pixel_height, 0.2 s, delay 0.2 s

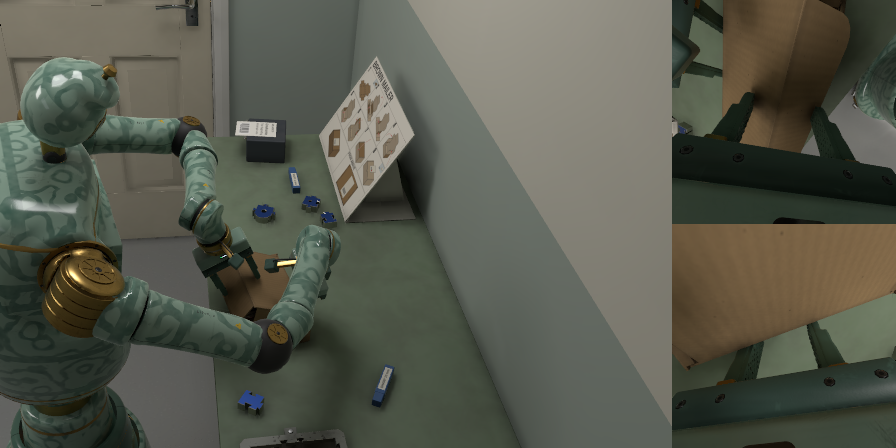R 14 1190 1244, -13 94 30, -37 -33 87, 51. L -119 1129 1214, 34 93 13, -86 37 -36, 66. Base. Camera 1245, 5 62 78, 100 -8 0

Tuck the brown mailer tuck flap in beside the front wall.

R300294055500500500500 L247278116501500499493 B500500500
